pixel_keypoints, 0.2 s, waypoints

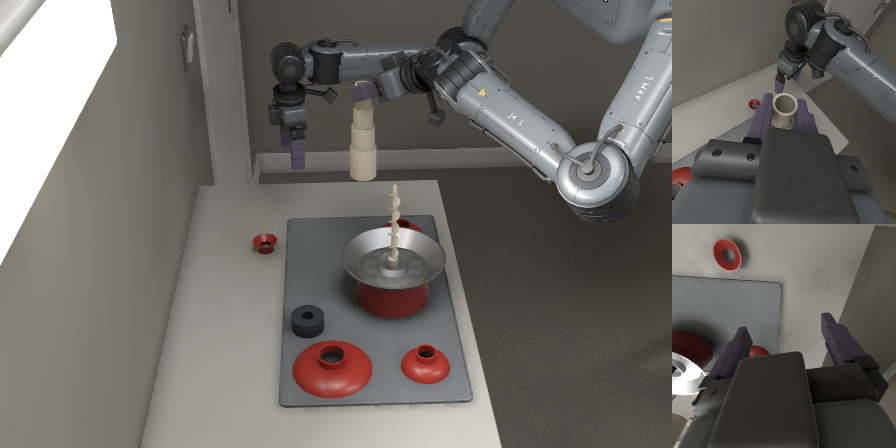R -95 -159 1790, 2 83 56, -27 -54 80, 94. L 53 -250 1517, -65 7 76, 67 -43 61, 30. Base. Camera 1918, -2 -83 -56

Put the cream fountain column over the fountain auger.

R453317500 L582260466542276468527286471 B500500500
